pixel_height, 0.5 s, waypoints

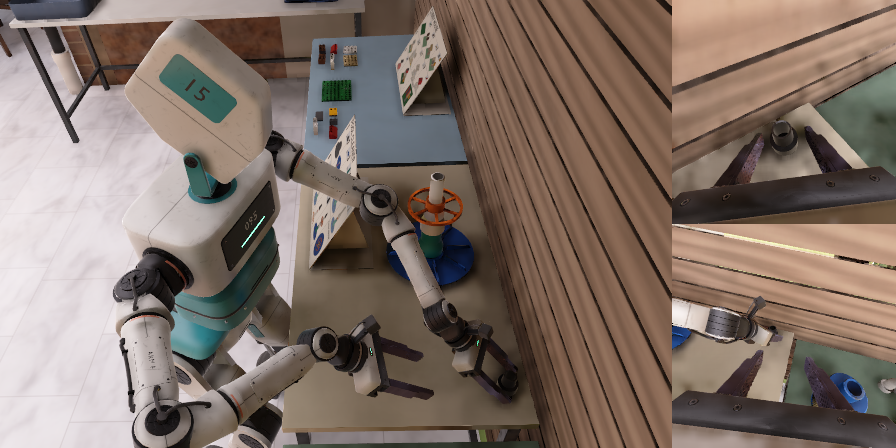R 126 996 552, 78 62 10, 12 0 -99, 76. L 357 1190 631, 65 71 -28, -39 0 -92, 76. Base. Camera 1212, -3 71 71, 100 5 0

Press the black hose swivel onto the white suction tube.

R420374215 L507382022500500500433 B500500500
